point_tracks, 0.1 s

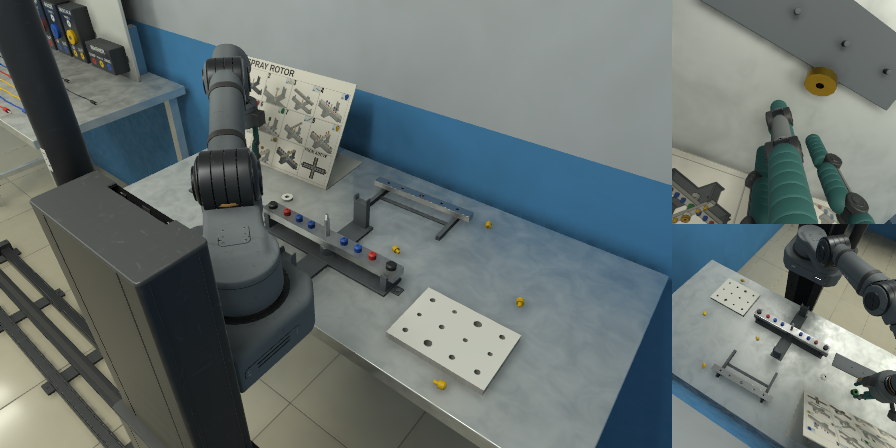R -255 -163 1413, 1 80 60, -82 36 -45, 44. Base. Camera 777, -1 -79 -61
0: (240.7, 127.9, 1.341)
1: (255.9, 162.8, 1.428)
2: (236.0, 169.6, 1.399)
base: (0.000, 0.000, 0.000)

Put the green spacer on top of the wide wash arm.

0: (241.6, 127.9, 1.342)
1: (256.7, 162.7, 1.429)
2: (236.8, 169.4, 1.401)
